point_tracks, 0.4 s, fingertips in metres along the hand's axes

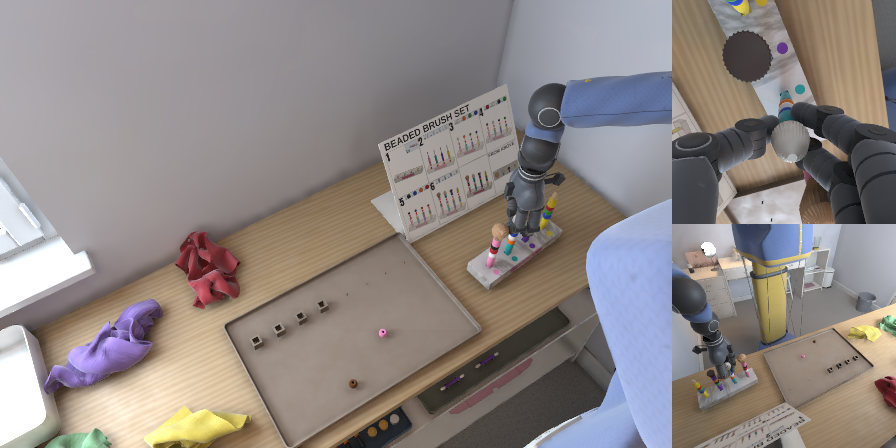R 440 -1 1365, 6 61 79, 14 78 -61, 0, tips 0 -14 175, 15 15 178, -15 0 174. Base. Camera 1258, -6 -61 -79
0: (524.7, 190.4, 1.270)
1: (513.2, 219.5, 1.371)
2: (516.0, 225.8, 1.358)
3 thumb: (0.000, -0.014, 0.175)
4 index: (0.015, 0.015, 0.178)
5 middle: (-0.015, 0.000, 0.174)
base: (0.000, 0.000, 0.000)

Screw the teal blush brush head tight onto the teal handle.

0: (525.1, 190.6, 1.269)
1: (513.2, 219.4, 1.371)
2: (516.3, 226.5, 1.357)
3 thumb: (0.000, -0.016, 0.175)
4 index: (0.015, 0.017, 0.178)
5 middle: (-0.015, 0.002, 0.174)
